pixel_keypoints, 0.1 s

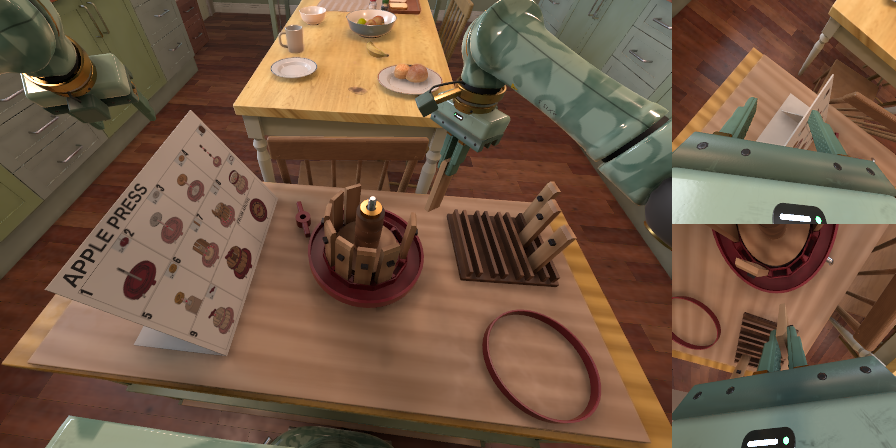R 212 -110 526, -1 63 78, -48 -68 55, 11. L -366 -184 479, -18 8 98, 95 -25 19, 72. Base. Head 7 52. Camera 596, 0 -62 -78

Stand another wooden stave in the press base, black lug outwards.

R608322516591417518586407509 L235276499 B500500500
